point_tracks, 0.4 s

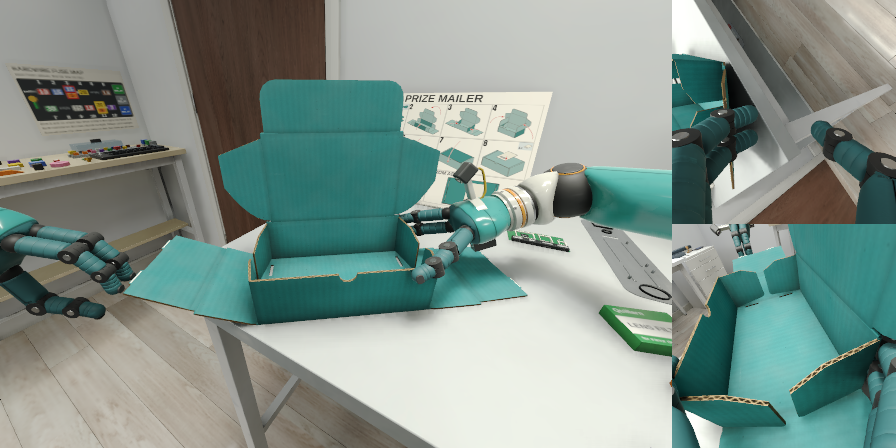R 94 31 370, -93 32 15, 5 -31 95, 126, tips 0 -94 133, 12 78 144, -12 77 146. L -290 86 305, 72 58 38, -69 68 25, 46, tips 0 32 145, 12 -30 147, -12 -31 146. Base. Head -3 27. Camera 251, 0 -89 -45
0: (479.0, 217.7, 0.352)
1: (409.2, 267.1, 0.300)
2: (389.4, 228.1, 0.439)
3: (0.000, -0.094, 0.133)
4: (0.012, 0.078, 0.144)
5: (-0.012, 0.077, 0.146)
10: (-21.8, 238.3, 0.259)
11: (89.7, 308.2, 0.313)
12: (113.6, 276.0, 0.297)
13: (0.000, 0.032, 0.145)
14: (0.012, -0.030, 0.147)
15: (-0.012, -0.031, 0.146)
base: (0.000, 0.000, 0.000)
head: (-0.052, 0.471)

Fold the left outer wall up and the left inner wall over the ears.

0: (478.6, 223.0, 0.353)
1: (408.4, 273.5, 0.303)
2: (389.3, 230.9, 0.441)
3: (0.000, -0.087, 0.138)
5: (-0.012, 0.069, 0.149)
10: (12.5, 250.3, 0.268)
11: (121.5, 311.9, 0.320)
12: (141.1, 277.9, 0.301)
13: (0.000, 0.033, 0.146)
14: (0.012, -0.031, 0.147)
15: (-0.012, -0.032, 0.147)
